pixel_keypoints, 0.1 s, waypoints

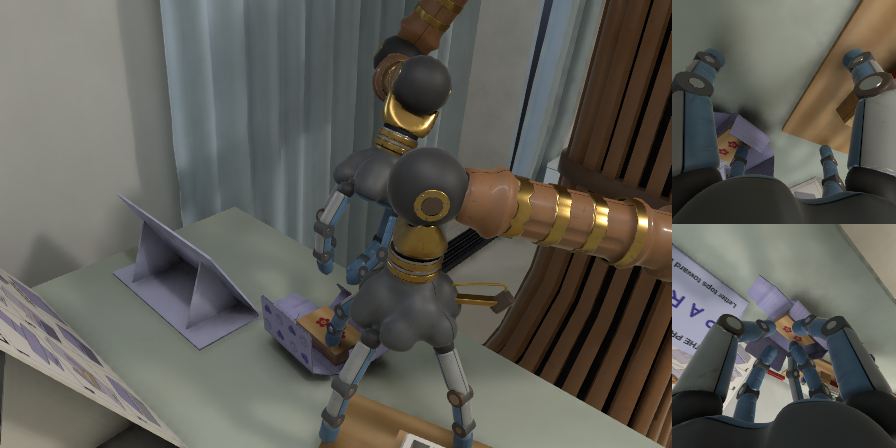R 9 60 842, -40 90 17, 64 40 -66, 39, tips 0 -29 179, 29 0 179, 0 29 179, -29 0 179. L 72 202 721, -7 85 52, 69 42 -59, 195, tips 0 109 179, 109 0 179, 0 -110 178, -110 0 179. Camera 568, 4 -87 -50

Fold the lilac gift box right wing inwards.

R536450499492548498517572501t500501500i500500500m500500500r500500500 L565631513622814507504681508t500500500i500500500m505516505r500500500
